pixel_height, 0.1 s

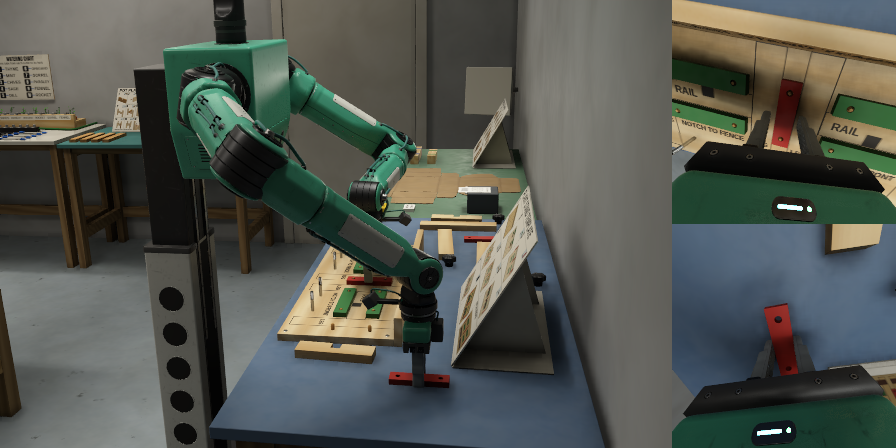R 132 667 1228, 1 100 0, 18 0 98, 28. L 62 634 1701, 3 98 18, -19 18 -97, 40. Base. Camera 681, -1 29 96, 100 3 0

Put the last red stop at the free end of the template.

R418375014500500500487 L375260071499500500506 B500500500
